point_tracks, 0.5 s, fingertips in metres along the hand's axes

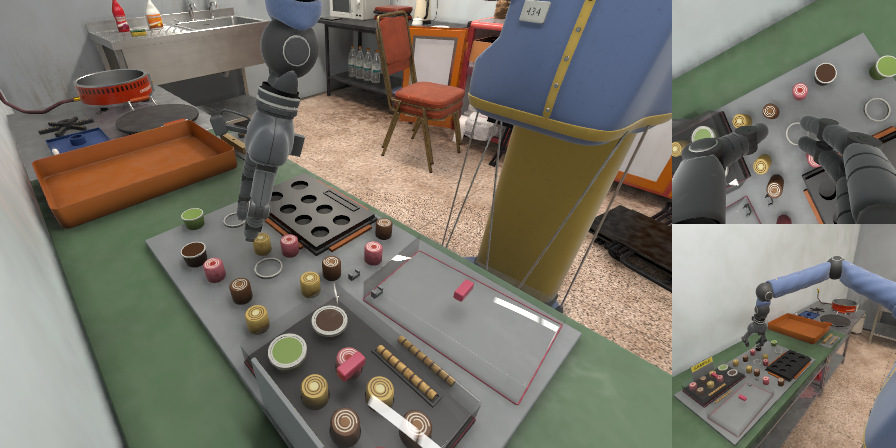R -138 -9 587, -29 86 42, -19 -48 85, 40, tips 0 -32 177, 15 30 178, -15 30 178. Camera 490, -2 -80 -60
0: (266.5, 148.5, 0.536)
1: (251.2, 226.5, 0.561)
2: (251.5, 209.4, 0.612)
3 thumb: (0.000, -0.032, 0.177)
4 index: (0.015, 0.030, 0.178)
5 middle: (-0.015, 0.030, 0.178)

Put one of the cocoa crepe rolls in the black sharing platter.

0: (255.3, 184.9, 0.523)
1: (238.4, 258.9, 0.560)
2: (244.2, 236.3, 0.610)
4 index: (0.015, 0.031, 0.178)
5 middle: (-0.015, 0.031, 0.178)
